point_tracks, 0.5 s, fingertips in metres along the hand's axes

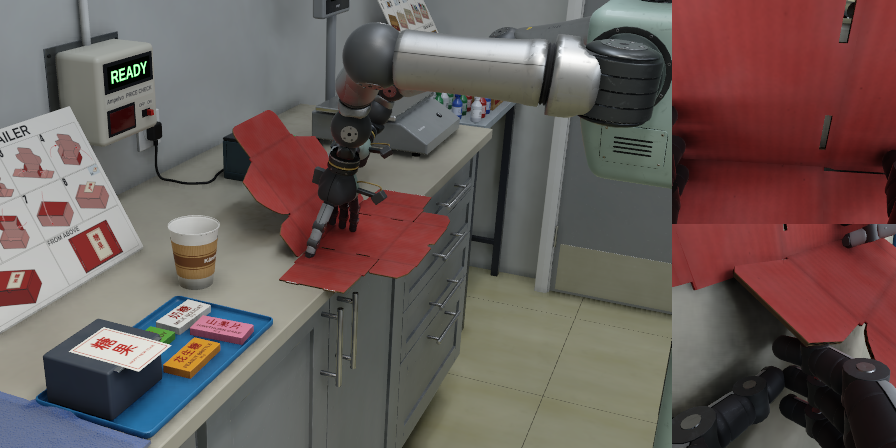R -5 -85 1989, -43 79 -44, -27 -57 -77, 0, tips 0 -8 145, 23 2 146, 0 6 147, -23 3 146. L -16 22 1754, -19 87 46, -41 36 -84, 126, tips 0 77 144, 23 -76 145, 0 -74 147, -23 -74 147. Base. Camera 1598, 2 -93 -37
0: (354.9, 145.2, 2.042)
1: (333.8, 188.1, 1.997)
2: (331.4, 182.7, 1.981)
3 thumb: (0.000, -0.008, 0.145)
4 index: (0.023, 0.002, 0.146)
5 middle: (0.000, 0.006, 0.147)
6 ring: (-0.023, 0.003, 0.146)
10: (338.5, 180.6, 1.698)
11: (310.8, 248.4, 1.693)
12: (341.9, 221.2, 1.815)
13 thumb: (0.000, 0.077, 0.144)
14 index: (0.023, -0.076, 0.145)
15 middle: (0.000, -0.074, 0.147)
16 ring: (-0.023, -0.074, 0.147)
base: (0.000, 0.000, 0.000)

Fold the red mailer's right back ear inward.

0: (372.8, 148.6, 2.014)
1: (357.3, 194.3, 1.969)
2: (355.4, 189.4, 1.953)
3 thumb: (0.000, -0.007, 0.144)
5 middle: (0.000, 0.003, 0.146)
10: (340.4, 185.9, 1.706)
11: (312.3, 252.1, 1.699)
12: (341.2, 228.6, 1.817)
13 thumb: (0.000, 0.070, 0.148)
14 index: (0.023, -0.060, 0.151)
